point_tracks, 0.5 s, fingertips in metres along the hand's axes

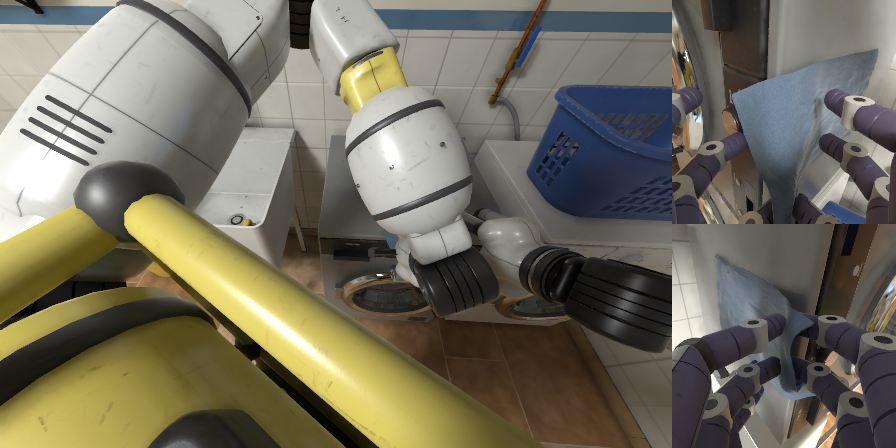R 315 30 602, -10 -19 98, 8 98 20, 1, tips 29 -8 232, 29 18 232, -29 12 235, -29 -14 235. L 202 33 656, 10 -14 98, -3 -99 -14, 137, tips 29 58 234, 29 -105 235, -29 -57 235, -29 57 235. Camera 1401, 0 -63 -78
0: (486.0, 247.2, 0.485)
1: (452.4, 230.3, 0.600)
2: (452.2, 237.8, 0.604)
3 thumb: (0.029, -0.008, 0.232)
4 index: (0.029, 0.018, 0.232)
5 middle: (-0.029, 0.012, 0.235)
6 ring: (-0.029, -0.014, 0.235)
10: (414.3, 244.0, 0.538)
11: (404.5, 207.6, 0.645)
12: (403.6, 260.4, 0.667)
13 thumb: (0.029, 0.058, 0.234)
14 index: (0.029, -0.105, 0.235)
15 middle: (-0.029, -0.057, 0.235)
16 ring: (-0.029, 0.057, 0.235)

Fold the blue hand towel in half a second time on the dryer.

0: (486.0, 247.5, 0.485)
1: (452.3, 230.7, 0.600)
2: (452.2, 237.9, 0.604)
3 thumb: (0.029, 0.011, 0.222)
4 index: (0.029, -0.009, 0.218)
5 middle: (-0.029, -0.026, 0.215)
6 ring: (-0.029, 0.026, 0.214)
10: (411.5, 234.7, 0.541)
11: (402.3, 198.8, 0.648)
12: (401.5, 253.7, 0.671)
14 index: (0.029, -0.111, 0.235)
15 middle: (-0.029, -0.058, 0.235)
16 ring: (-0.029, 0.058, 0.235)
